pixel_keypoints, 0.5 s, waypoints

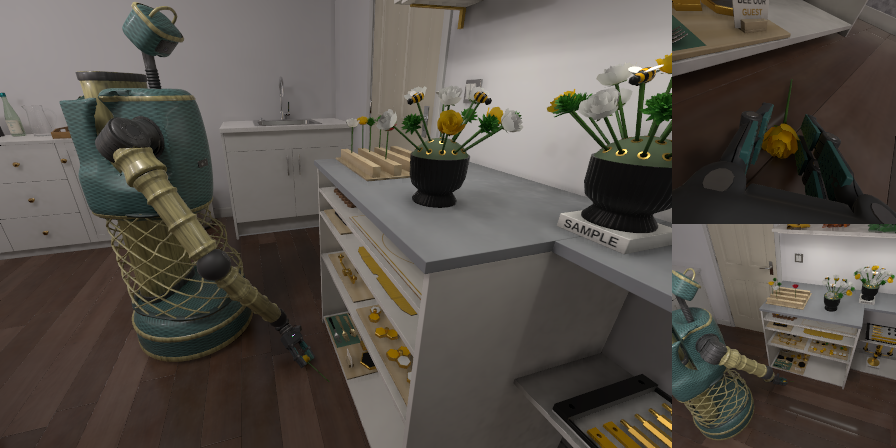R -135 616 1378, 62 73 -28, -67 31 -68, 40. Base. Camera 1146, -1 -92 -40

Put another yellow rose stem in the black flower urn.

R454667500473695497466705503 B500500500
